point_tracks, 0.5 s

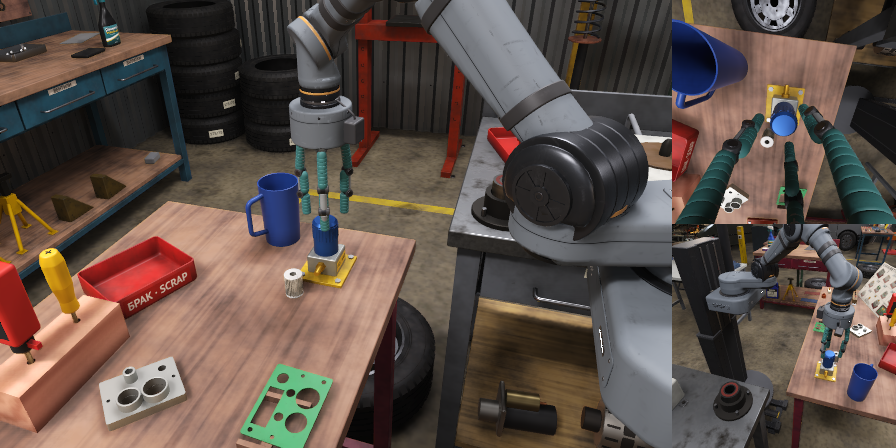R -19 -22 914, 3 85 52, 87 -28 42, 63. Base. Camera 582, -3 -85 -52
0: (321.4, 147.7, 0.852)
1: (303.4, 217.0, 0.897)
2: (344.1, 204.4, 0.931)
base: (0.000, 0.000, 0.000)

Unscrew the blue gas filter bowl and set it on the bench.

0: (322.0, 172.7, 0.876)
1: (313.4, 236.7, 0.927)
2: (336.1, 227.8, 0.950)
